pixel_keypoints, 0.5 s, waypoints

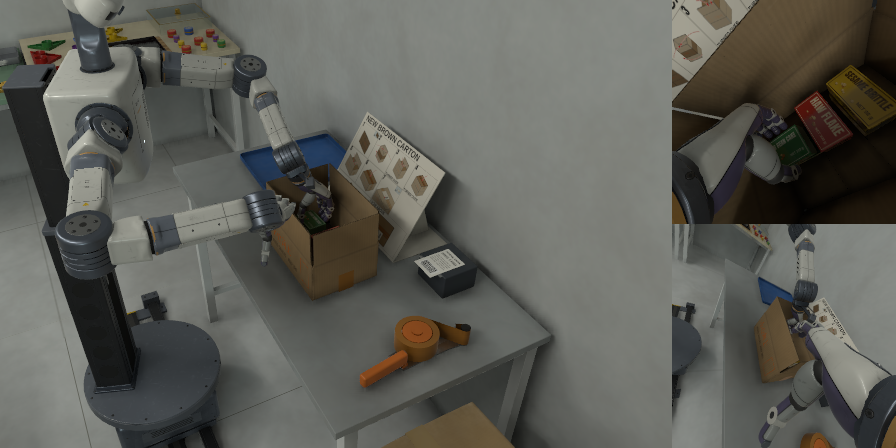R -151 34 1421, 0 69 72, 8 -72 69, 96, tips 15 -36 106, 21 130 107, 4 131 108, -13 130 104, -31 125 83. L -65 -18 1800, -18 85 50, -86 11 -50, 62, tips 15 -8 124, 21 -86 126, 4 -86 126, -13 -86 122, -28 -88 109. Base. Camera 1154, 0 -80 -59

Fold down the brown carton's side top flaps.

R429465500t500500500i500500500m500500500r500500500l500500500 L483378456464437459487434457t500500500m500501500r500500500l500500500
